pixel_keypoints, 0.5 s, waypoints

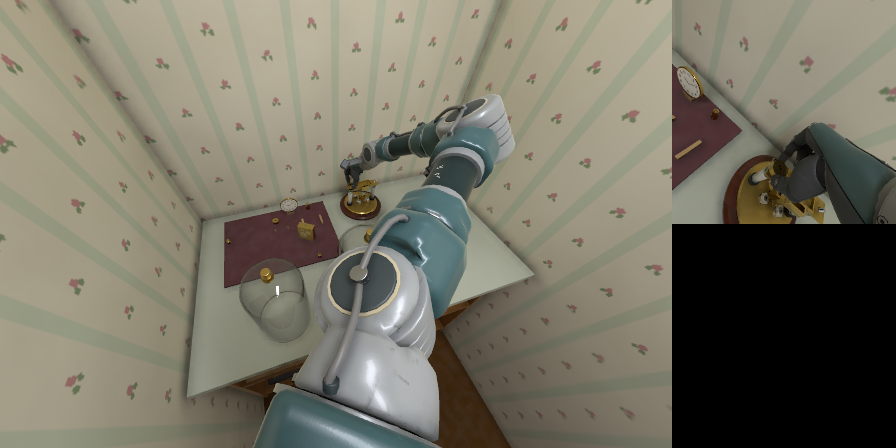R 60 -158 876, -1 64 77, -47 -68 56, 10, tips 15 30 125, 16 64 125, 7 45 69, -10 42 61, -21 40 56. Base. Head -73 49. Camera 698, 0 -66 -75

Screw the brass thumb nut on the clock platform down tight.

R515399501515441504513437497t485502499i512499499m500500499r500500500l500500500 B500500500 E502500
